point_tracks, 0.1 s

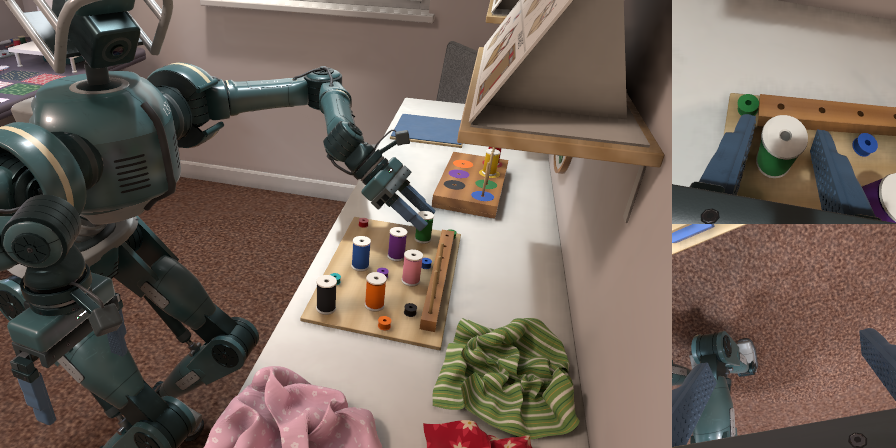R -309 188 678, -3 86 50, -37 46 -81, 110. L 167 -13 1050, 73 68 1, -41 45 -79, 43. Base. Camera 571, 3 -86 -50
0: (61.0, 298.1, 0.618)
1: (119.4, 342.5, 0.730)
2: (40.3, 415.2, 0.625)
10: (376.7, 172.7, 1.049)
11: (417.8, 223.5, 1.025)
12: (427.4, 208.8, 1.075)
base: (0.000, 0.000, 0.000)

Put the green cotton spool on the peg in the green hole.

0: (61.0, 298.3, 0.617)
1: (119.4, 342.7, 0.730)
2: (40.3, 415.4, 0.625)
10: (376.6, 172.6, 1.049)
11: (419.1, 221.4, 1.032)
12: (426.1, 210.6, 1.068)
